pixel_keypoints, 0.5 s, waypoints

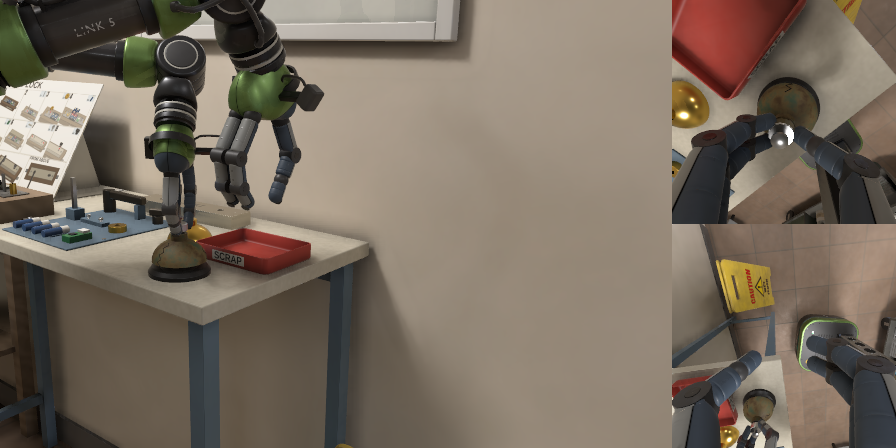R -91 -37 725, -8 98 18, -57 11 -81, 45, tips 0 -31 146, 12 30 146, -12 30 146. L -242 -2 942, -5 93 35, 3 35 -93, 16, tips 0 16 144, 12 -16 146, -12 -17 146. Base. Camera 1196, 4 -97 -24

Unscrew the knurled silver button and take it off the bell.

R428297501441449503402454498t500500499i500500500m500500500 L349385511349502516339497490t500476488i500518493m500520492 B500500500
